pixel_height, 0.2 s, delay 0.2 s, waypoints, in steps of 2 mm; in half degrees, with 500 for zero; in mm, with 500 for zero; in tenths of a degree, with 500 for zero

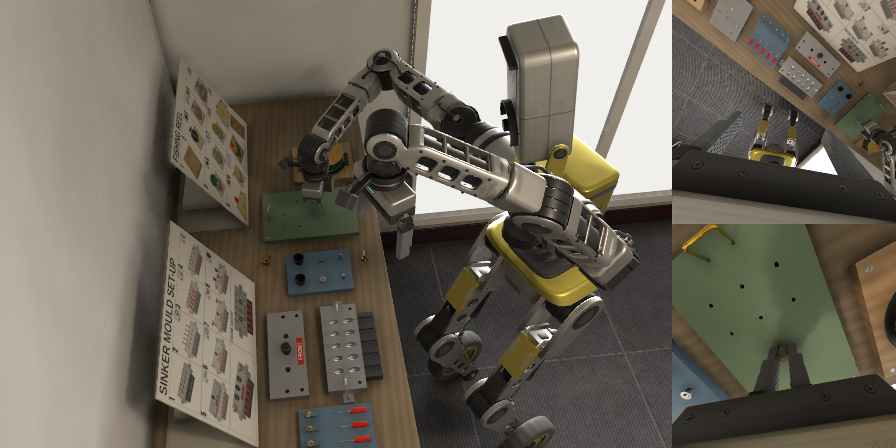R -92 1316 1199, 0 100 0, 16 0 99, 13. L 52 863 735, 0 100 0, -50 0 86, 110. Base. Camera 2166, -2 76 65, 100 3 0

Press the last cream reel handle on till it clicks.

R316193440501500500487 L382227651 B500500501
